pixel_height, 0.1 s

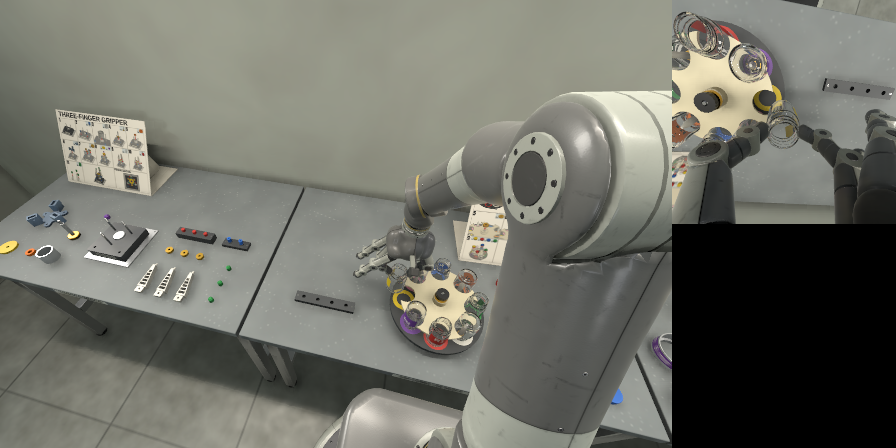R 172 676 435, -3 100 2, -99 -4 15, 36, tips 0 -32 175, 30 110 168, 0 28 178, -30 109 170. Base. Camera 854, 0 75 66, 100 0 0

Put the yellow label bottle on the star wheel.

R409272184499486500485t500511497i500492505m500483495r500496502 B500500500
